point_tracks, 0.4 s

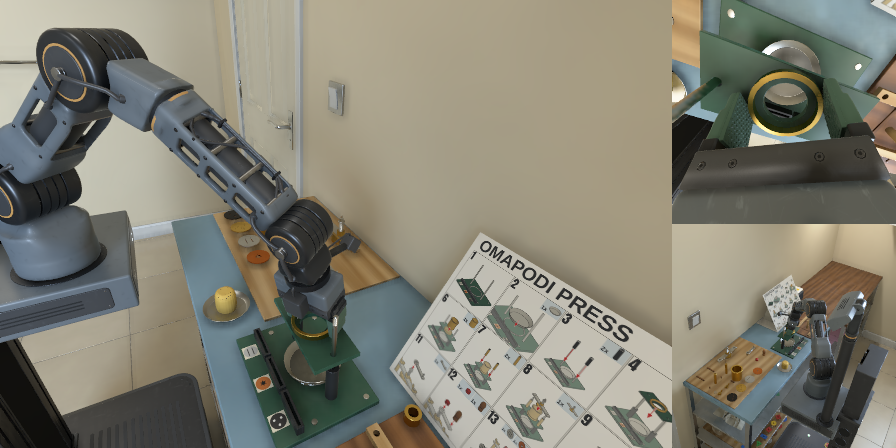R -35 154 596, 7 75 66, 85 30 -43, 75. Base. Camera 557, 5 -87 -49
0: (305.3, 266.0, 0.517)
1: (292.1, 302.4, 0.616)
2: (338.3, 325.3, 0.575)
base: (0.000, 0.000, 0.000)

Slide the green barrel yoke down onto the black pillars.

0: (305.0, 278.3, 0.529)
1: (289.7, 310.8, 0.630)
2: (340.3, 336.6, 0.584)
